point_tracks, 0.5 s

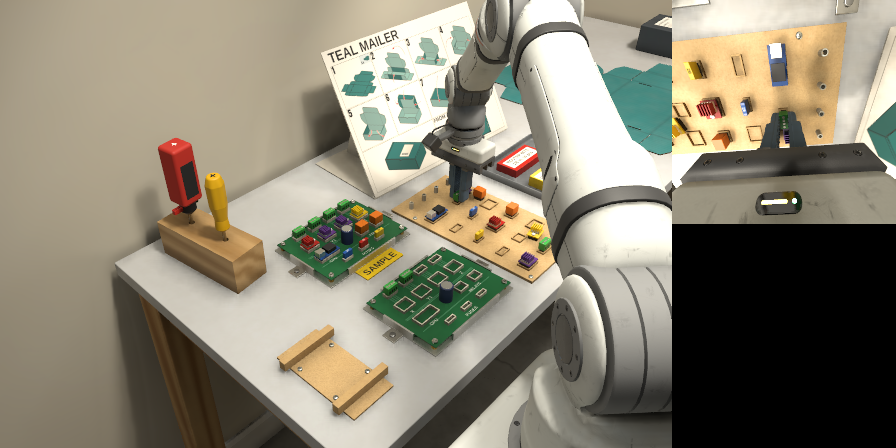R 239 -61 1240, 4 81 59, -70 -40 59, 11. Base. Camera 715, -4 -81 -59
0: (463.0, 137.0, 1.169)
1: (464.8, 194.8, 1.231)
2: (451.8, 188.8, 1.249)
base: (0.000, 0.000, 0.000)

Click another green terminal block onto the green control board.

0: (463.4, 124.1, 1.148)
1: (462.8, 182.5, 1.213)
2: (454.3, 178.7, 1.225)
